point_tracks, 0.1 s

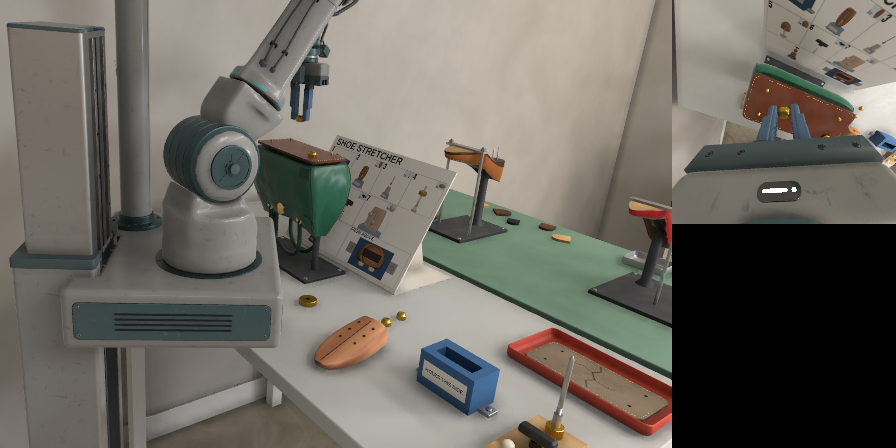R -83 -254 1380, -8 94 32, 92 20 -35, 18. Base. Camera 555, 9 -94 -32
0: (302.8, 60.8, 1.342)
1: (292.1, 112.8, 1.387)
2: (306.8, 115.0, 1.373)
base: (0.000, 0.000, 0.000)

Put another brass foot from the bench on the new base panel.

0: (294.4, 71.0, 1.372)
1: (287.5, 122.2, 1.413)
2: (295.5, 123.2, 1.409)
